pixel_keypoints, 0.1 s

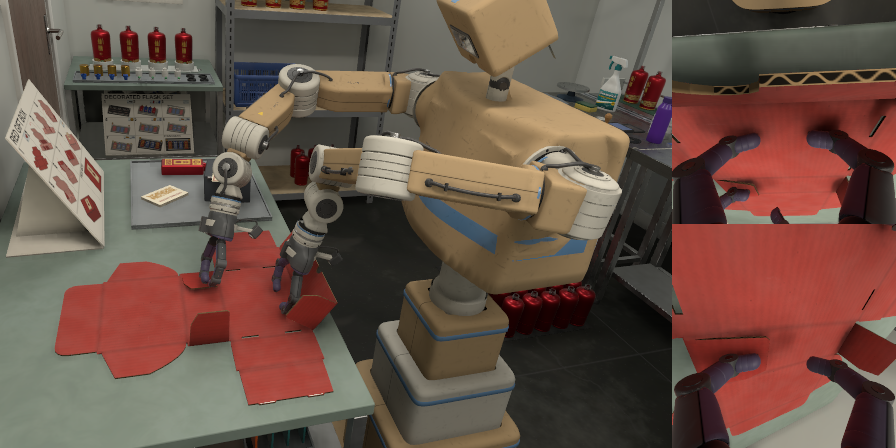R -255 123 1114, -20 98 -4, 43 5 -90, 48, tips 0 -33 132, 0 31 131. L -117 156 1132, -39 85 36, 29 48 -82, 47, tips 0 32 129, 0 -32 130. Base. Camera 685, 10 -88 -47

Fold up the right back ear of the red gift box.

R385497497368581501376590496t500499501i500500499 L464546505446636503439604507t500498503i500495505 B500500500
